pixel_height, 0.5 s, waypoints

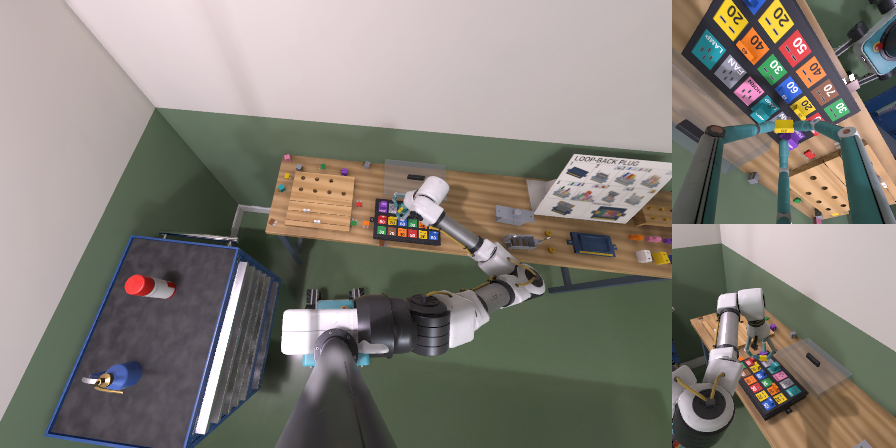R 270 985 451, -12 96 24, -97 -6 -25, 28, tips 0 -22 199, 19 11 199, -15 8 198. Base. Camera 1093, 0 93 36, 100 0 0

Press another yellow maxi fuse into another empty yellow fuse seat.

R423220119519580511485t500503499i496495499m500500500 B500500500
